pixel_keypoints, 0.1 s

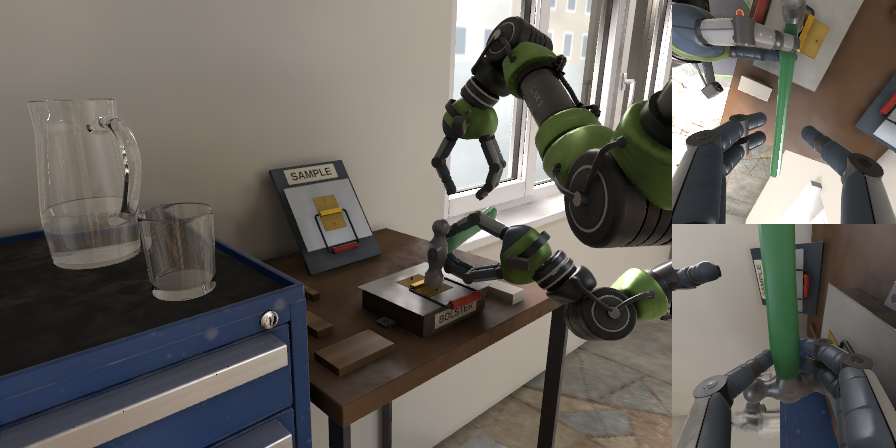R 184 32 784, -84 -13 53, 2 96 27, 21, tips 0 -17 143, 12 21 147, -12 20 147. L 228 -63 839, 4 96 29, -84 -13 53, 38, tips 0 28 145, 12 -27 147, -12 -27 147. Base. Camera 360, -2 -96 -28

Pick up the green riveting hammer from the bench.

R688545499612516502611538497t500525488i500473489m500474488 L633386522613482523647489521t500500500i500500500m500500500 B500500500
